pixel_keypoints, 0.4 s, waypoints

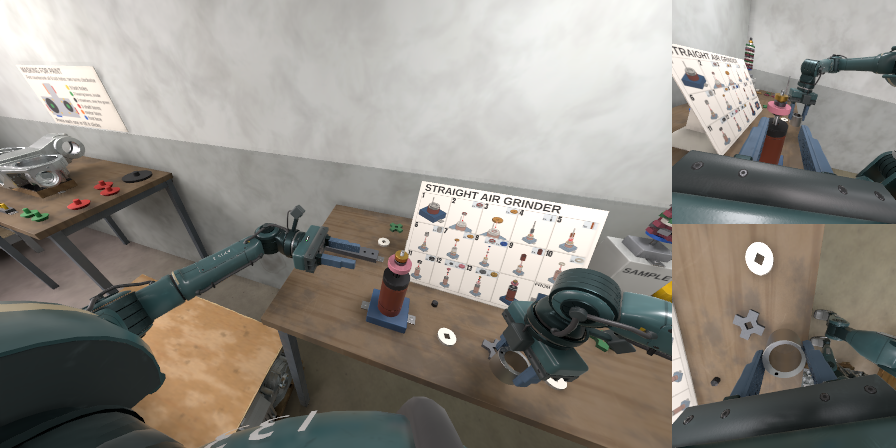R 339 266 430, 1 80 60, -5 60 -80, 51. L 37 71 503, 96 17 -22, -28 58 -76, 42. Base. Camera 559, 0 -80 -61

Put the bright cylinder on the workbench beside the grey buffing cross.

R687665549644686528670733559 L489541544533573544538549526 B500500500
